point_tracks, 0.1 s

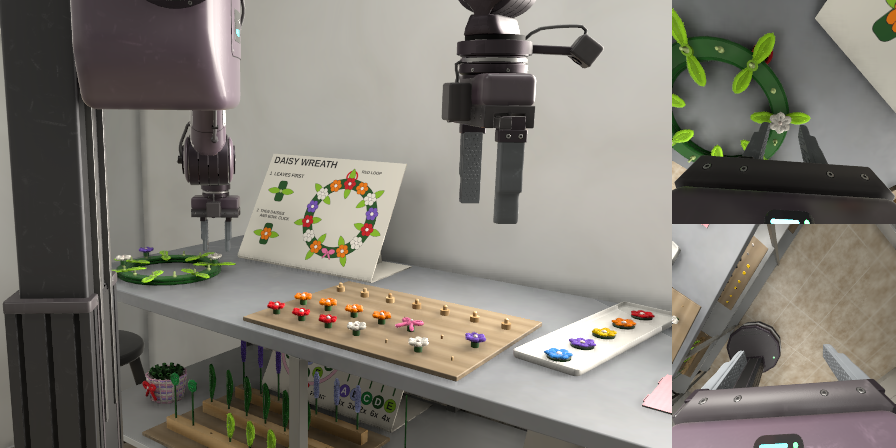R 148 -23 694, -1 98 18, 9 18 -98, 110. L -288 53 1707, -1 98 19, 100 1 2, 42. Base. Camera 434, 1 -98 -18
0: (491.9, 74.6, 0.672)
1: (467.6, 190.1, 0.758)
2: (506.8, 210.3, 0.631)
10: (214.8, 195.6, 1.685)
11: (228.5, 244.8, 1.708)
12: (203.0, 244.6, 1.707)
base: (0.000, 0.000, 0.000)

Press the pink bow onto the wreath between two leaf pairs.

0: (491.7, 74.6, 0.672)
1: (467.5, 190.0, 0.758)
2: (506.7, 210.3, 0.631)
10: (225.9, 195.6, 1.670)
11: (242.3, 245.5, 1.691)
12: (211.1, 244.9, 1.693)
